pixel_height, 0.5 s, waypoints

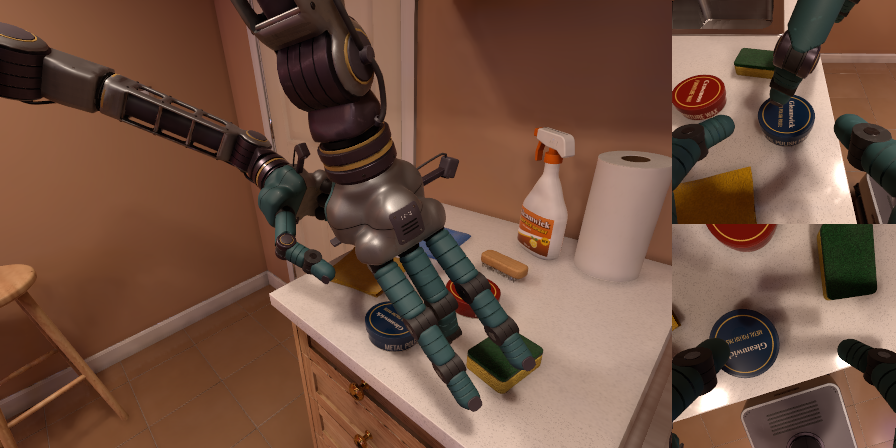R 83 346 430, 27 96 11, 39 0 -92, 111, tips 0 -71 232, 37 164 206, 0 68 234, -37 164 207. L -1 329 557, 60 40 -69, -76 0 -66, 102, tips 0 67 232, 37 -164 206, 0 -64 235, -37 -164 206. Camera 451, -4 43 90, 100 9 0

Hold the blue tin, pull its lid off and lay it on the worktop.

R403300094500500500501t500500500i500501500m500501500r500501500 L350252122500500500501t500501500i500499500m500500500r500499500
